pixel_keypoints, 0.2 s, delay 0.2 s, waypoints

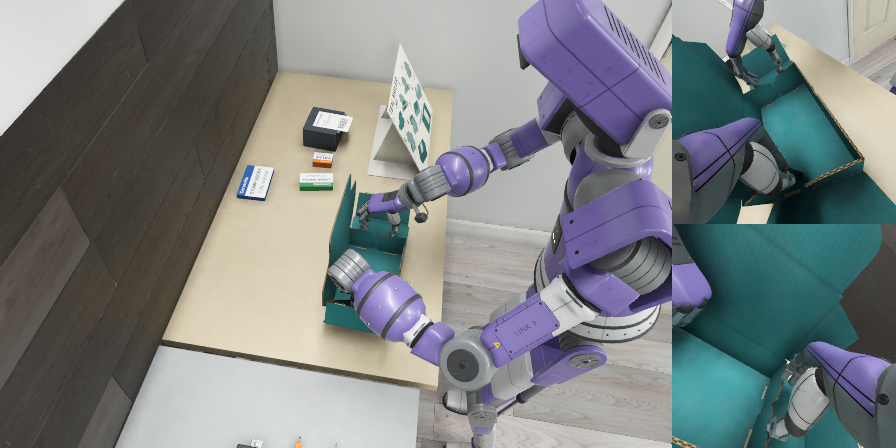R 112 15 1388, -4 65 76, -95 -27 17, 56, tips 14 12 124, 21 83 125, 4 83 125, -12 84 122. L 41 189 1281, -4 80 60, -5 60 -80, 0, tips 17 -38 124, 17 -49 125, 6 -45 62, -10 -44 55. Base. Camera 1147, 1 -65 -76

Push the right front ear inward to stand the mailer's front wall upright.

R546463504554515505529504504t502501501i500500500m500499500r500500500 L519561502516621502516612502t500501500i500499500m500500500r500500500 B500500500
